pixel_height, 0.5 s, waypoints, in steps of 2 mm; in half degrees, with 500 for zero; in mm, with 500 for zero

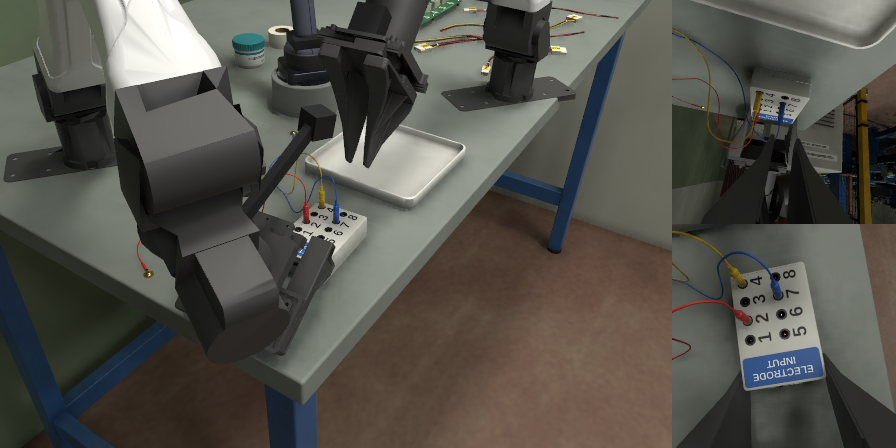R -31 375 452, 28 83 47, 87 -1 -49, 60. L 28 312 538, -34 72 -61, 87 -1 -49, 17. Camera 1245, 1 60 80, 100 -1 0

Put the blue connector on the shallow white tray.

R298255435501501500490 L351164462504501500500
